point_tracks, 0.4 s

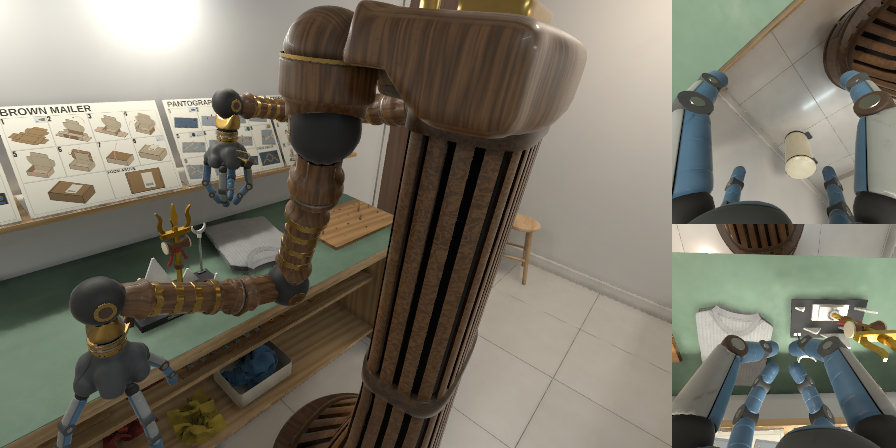R -332 -78 1164, -11 90 42, -99 -8 -9, 29, tips 0 -24 178, 23 -1 178, 0 24 179, -25 0 179. L -430 382 768, -10 89 44, 56 -32 76, 195, tips 0 110 179, 110 0 179, 0 -110 179, -110 0 179. Base. Camera 791, 10 -89 -45
0: (226.4, 159.6, 1.114)
1: (234.7, 198.4, 1.166)
2: (218.5, 196.9, 1.162)
3: (0.000, -0.024, 0.178)
4: (0.023, -0.001, 0.178)
5: (0.000, 0.024, 0.179)
6: (-0.025, 0.000, 0.179)
10: (113.0, 368.8, 0.715)
11: (170.0, 377.8, 0.851)
12: (63.8, 453.2, 0.686)
13: (0.000, 0.110, 0.179)
14: (0.110, 0.000, 0.179)
15: (0.000, -0.110, 0.179)
16: (-0.110, 0.000, 0.179)
base: (0.000, 0.000, 0.000)

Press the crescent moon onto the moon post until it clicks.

done
